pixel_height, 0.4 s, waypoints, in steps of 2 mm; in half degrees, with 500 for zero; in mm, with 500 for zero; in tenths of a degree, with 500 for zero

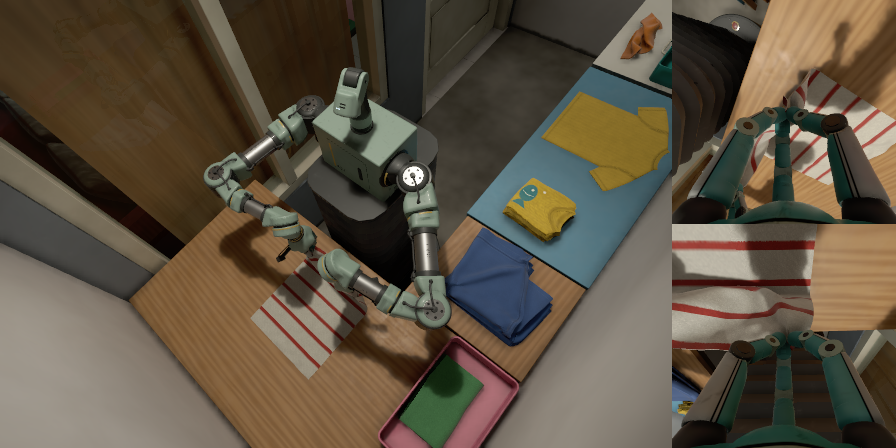R -296 1267 570, 10 99 11, -28 -8 96, 0, tips 0 -6 147, 9 8 148, -5 3 149. L -148 1268 431, 10 99 10, 28 7 -96, 0, tips 0 11 146, 5 -1 148, -5 -5 147. Base. Camera 2204, -14 88 45, 99 16 0

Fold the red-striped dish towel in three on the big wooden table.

R308249467501500499509t500515491i482486488m521488486 L351285467501500499507t500487493i479510486m517512488 B500500500
